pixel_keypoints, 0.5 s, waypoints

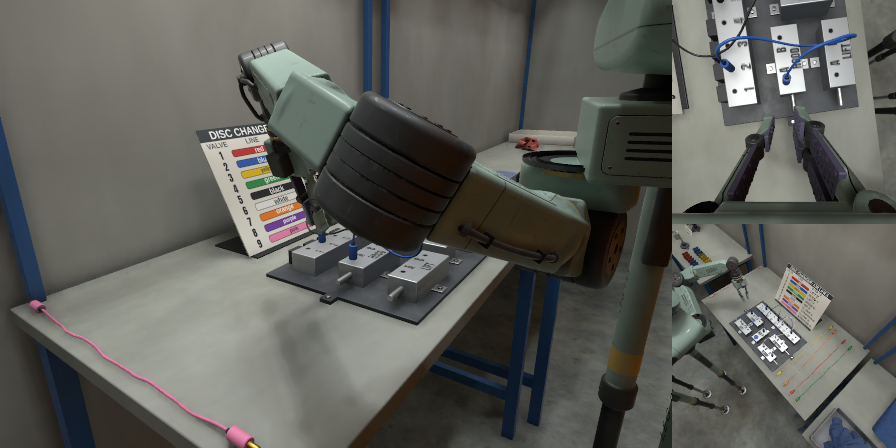R -30 -13 733, 26 82 50, 71 19 -68, 24. Base. Camera 362, -2 -95 -31

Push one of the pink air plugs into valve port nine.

R415442295414567275444566301
